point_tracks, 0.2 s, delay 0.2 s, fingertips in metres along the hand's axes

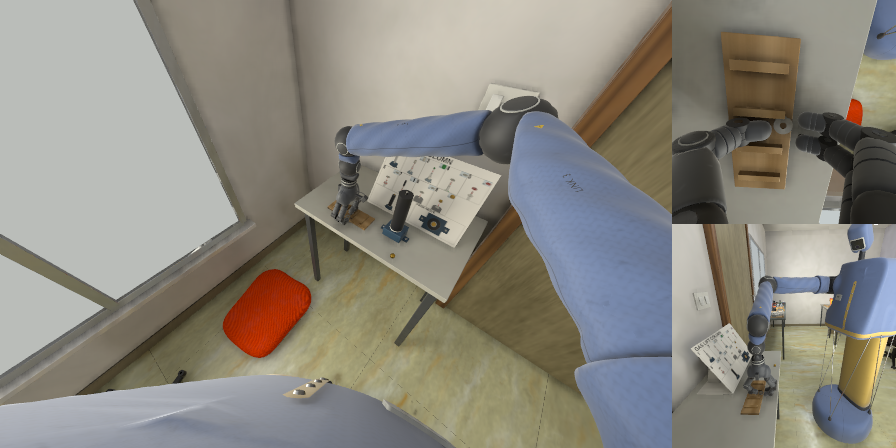R 51 -33 986, 1 67 74, -64 57 -51, 29, tips 0 -26 158, 15 25 160, -15 26 160. Base. Camera 722, 0 -67 -74
0: (347.4, 194.7, 0.897)
1: (350.0, 212.5, 0.999)
2: (343.0, 218.7, 0.973)
3 thumb: (0.000, -0.026, 0.158)
4 index: (0.015, 0.025, 0.160)
5 middle: (-0.015, 0.026, 0.160)
base: (0.000, 0.000, 0.000)

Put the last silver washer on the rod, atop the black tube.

0: (347.9, 195.1, 0.896)
1: (350.5, 212.8, 0.998)
2: (343.4, 219.2, 0.972)
3 thumb: (0.000, -0.027, 0.158)
